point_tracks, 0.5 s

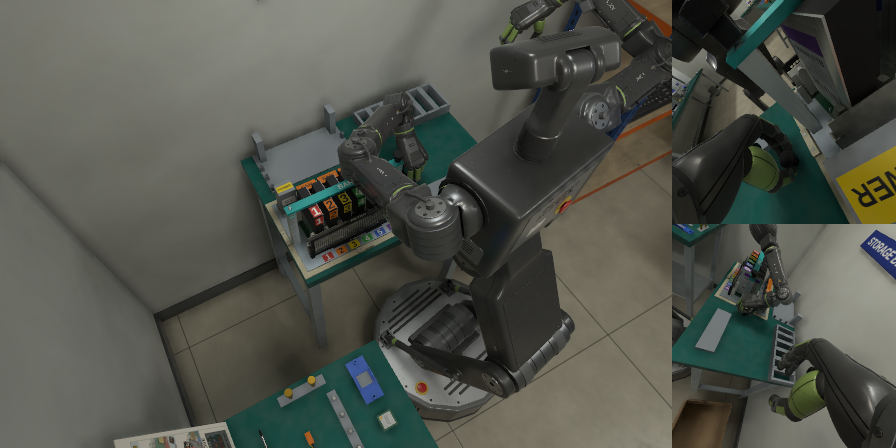R 509 -492 1306, 3 52 85, -98 16 -6, 38, tips 15 20 124, 24 73 125, 6 74 125, -10 40 66, -21 39 60. L 213 -146 1425, 3 52 85, -46 -75 47, 21, tips 15 -27 124, 24 -64 126, 6 -63 125, -10 -40 65, -21 -39 59. Base. Camera 1136, -2 -53 -85
0: (531.6, 7.3, 1.204)
1: (527.5, 45.3, 1.308)
2: (507.5, 48.1, 1.304)
3: (0.015, 0.020, 0.124)
4: (0.024, 0.073, 0.125)
5: (0.006, 0.074, 0.125)
6: (-0.010, 0.040, 0.066)
7: (-0.021, 0.039, 0.060)
10: (409.1, 149.2, 1.323)
11: (401.2, 170.2, 1.435)
12: (408.4, 179.7, 1.416)
13: (0.015, -0.027, 0.124)
14: (0.024, -0.064, 0.126)
15: (0.006, -0.063, 0.125)
16: (-0.010, -0.040, 0.065)
17: (-0.021, -0.039, 0.059)
base: (0.000, 0.000, 0.000)

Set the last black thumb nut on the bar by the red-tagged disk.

0: (519.5, 17.4, 1.195)
1: (513.7, 52.2, 1.306)
2: (498.4, 60.4, 1.289)
3: (0.015, 0.021, 0.124)
10: (411.9, 130.7, 1.260)
11: (404.9, 156.1, 1.368)
12: (409.6, 162.0, 1.356)
13: (0.016, -0.044, 0.119)
14: (0.023, -0.056, 0.123)
15: (0.006, -0.057, 0.122)
16: (-0.010, -0.040, 0.059)
17: (-0.020, -0.039, 0.055)
